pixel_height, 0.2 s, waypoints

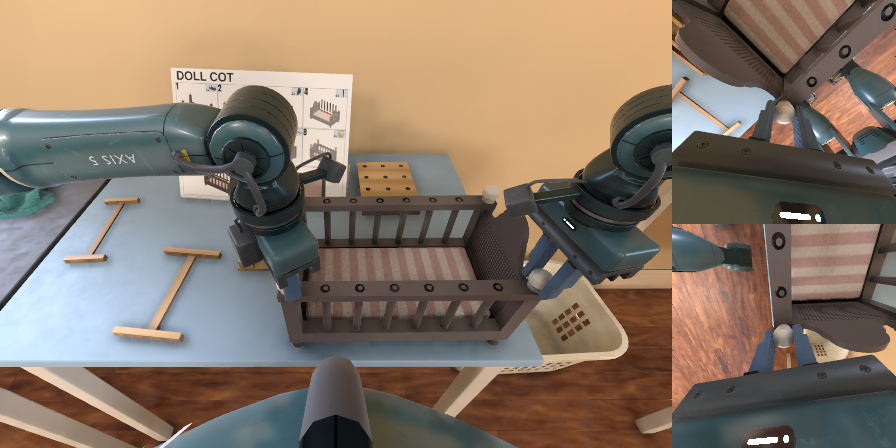R 268 337 235, 0 100 0, -20 0 98, 25. L -64 335 231, 0 100 1, 52 1 -85, 25. Base. Head 0 45. Camera 516, 0 71 71, 100 0 0

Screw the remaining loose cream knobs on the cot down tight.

R542279180500500500494 L285281180500501500494 B500500500 E504500
